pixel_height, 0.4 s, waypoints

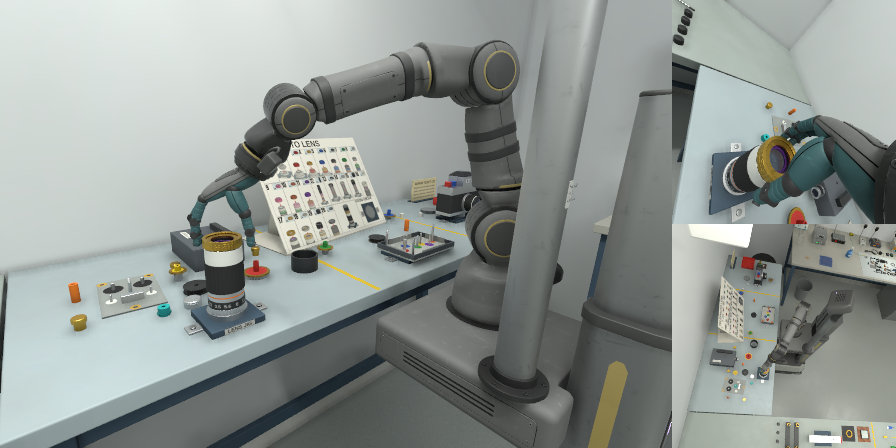R -169 176 530, 1 100 0, -99 1 11, 70, tips 13 -2 105, 20 80 105, 5 81 106. Base. Camera 314, 0 27 96, 100 -2 0

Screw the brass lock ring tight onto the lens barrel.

R222237140499400501499t500500500i500500500m501499500
